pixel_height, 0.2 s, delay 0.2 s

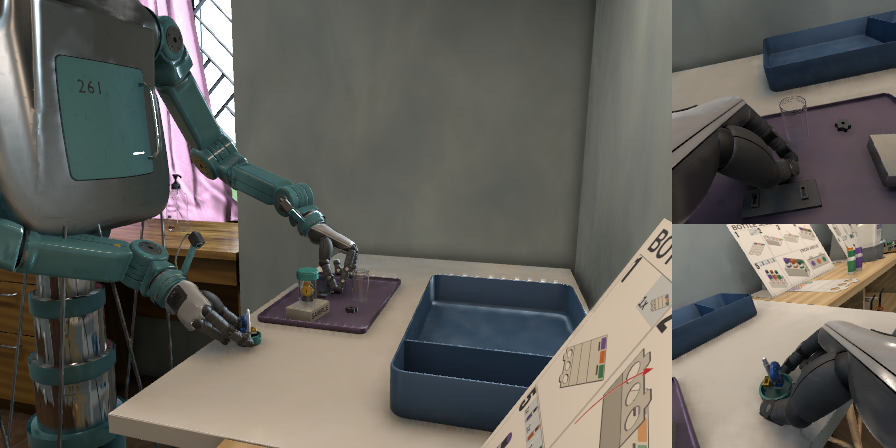R -142 312 781, 82 56 12, 16 -2 -99, 20, tips 14 22 125, 15 70 125, 6 45 63. L 3 301 1018, -4 87 -50, -100 0 7, 0, tips 14 -41 123, 18 -52 126, 6 -44 68. Base. Camera 326, 0 17 99, 100 0 0

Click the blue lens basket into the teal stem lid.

R245335012500512500485t500505499i501495499m500500501 L336288018500500500501t501497499i500503499m500500500
